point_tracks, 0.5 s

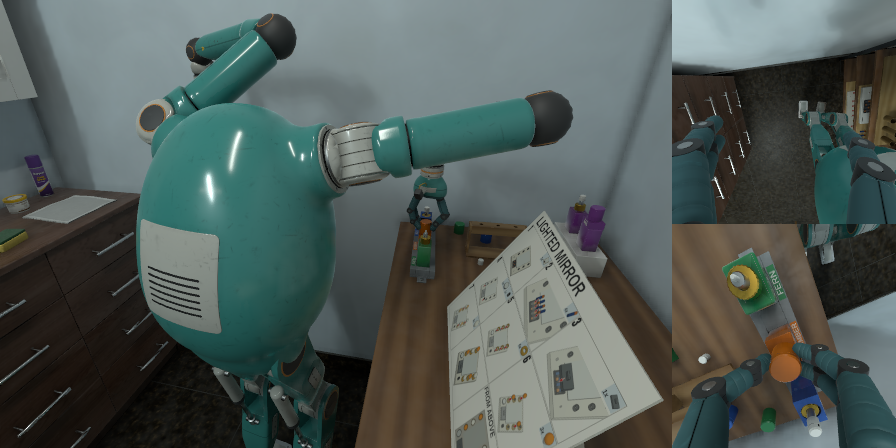R 255 2 1014, 2 89 45, -82 -24 51, 22, tips 0 -20 144, 12 17 146, -12 20 145. L -369 -267 1098, 3 89 45, 91 16 -39, 126, tips 0 75 145, 12 -74 147, -12 -74 147. Base. Camera 559, -3 -90 -45
0: (429.6, 183.6, 0.960)
1: (432.3, 225.4, 1.003)
2: (418.3, 221.8, 1.025)
3: (0.000, -0.020, 0.144)
4: (0.012, 0.017, 0.146)
5: (-0.012, 0.020, 0.145)
10: (206.9, 94.6, 1.045)
11: (233.4, 137.5, 1.070)
12: (196.2, 134.3, 1.126)
13: (0.000, 0.075, 0.145)
14: (0.012, -0.074, 0.147)
15: (-0.012, -0.074, 0.147)
base: (0.000, 0.000, 0.000)

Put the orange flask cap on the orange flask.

0: (429.7, 183.7, 0.960)
1: (432.9, 225.8, 1.002)
2: (417.8, 221.9, 1.026)
3: (0.000, -0.023, 0.144)
4: (0.012, 0.019, 0.146)
5: (-0.012, 0.022, 0.146)
10: (207.3, 94.2, 1.045)
11: (233.8, 137.2, 1.070)
12: (196.6, 134.0, 1.126)
